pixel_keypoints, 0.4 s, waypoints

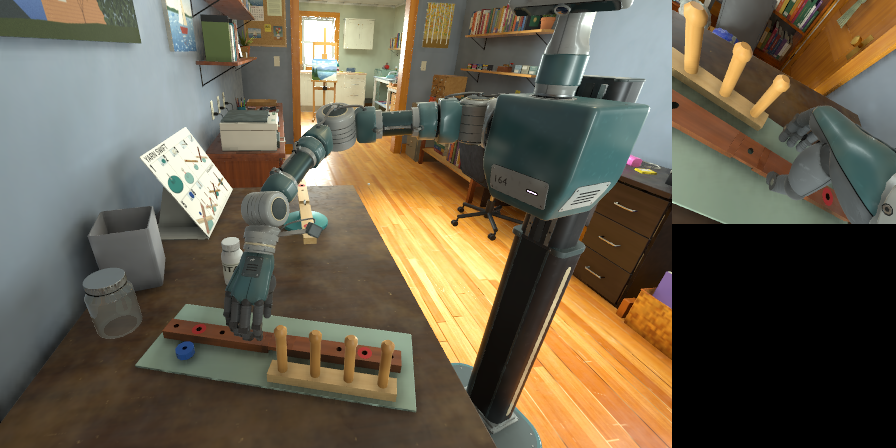R -144 192 646, -3 89 45, -15 44 -89, 44, tips 15 17 124, 21 76 125, 4 77 125, -12 76 121, -27 79 110. Base. Camera 1318, 3 -89 -46

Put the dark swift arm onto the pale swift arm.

R424597536t500500500i500500500m500500500r500500500l500500500 B500500500
